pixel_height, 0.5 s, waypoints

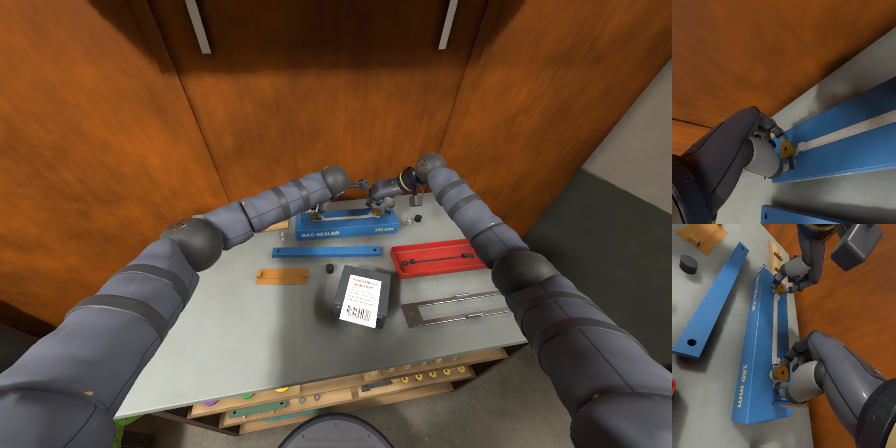R 138 475 572, 1 98 20, -95 -5 30, 13, tips 14 27 124, 15 66 125, 6 43 74, -10 41 66, -22 39 60. L -67 473 551, -20 98 -2, 36 5 -93, 12, tips 15 -27 125, 15 -66 126, 6 -43 74, -9 -40 66, -21 -39 59. Base. Head 0 43. Camera 547, 0 68 73, 100 0 0

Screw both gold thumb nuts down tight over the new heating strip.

R377210072500586499487t502509498i501492498m500500497r500500497l501500498 L314214073500586501488t501481494i503520493m500500494r500500494l501499496 B500500500 E501500
